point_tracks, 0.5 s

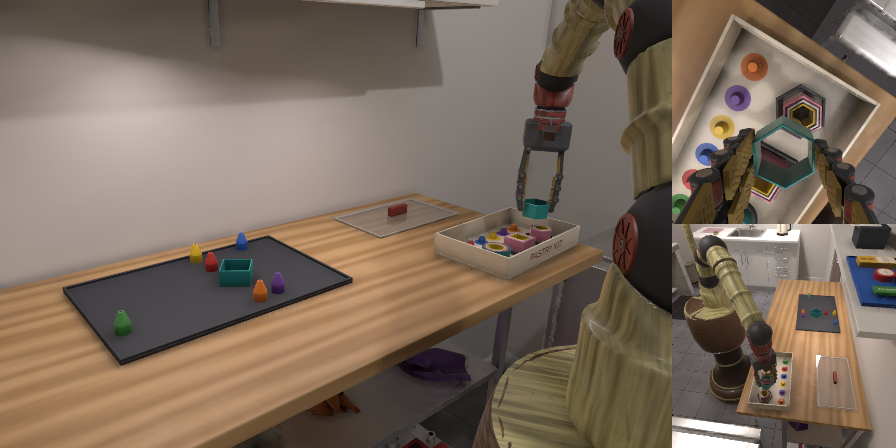R 448 -51 1195, -3 95 32, 96 11 -24, 51. Base. Camera 446, 2 -94 -33
0: (543.6, 147.1, 1.156)
1: (518.7, 198.7, 1.203)
2: (552.0, 201.9, 1.186)
base: (0.000, 0.000, 0.000)

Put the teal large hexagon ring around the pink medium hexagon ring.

0: (552.6, 152.5, 1.173)
1: (530.0, 203.2, 1.221)
2: (558.8, 206.3, 1.203)
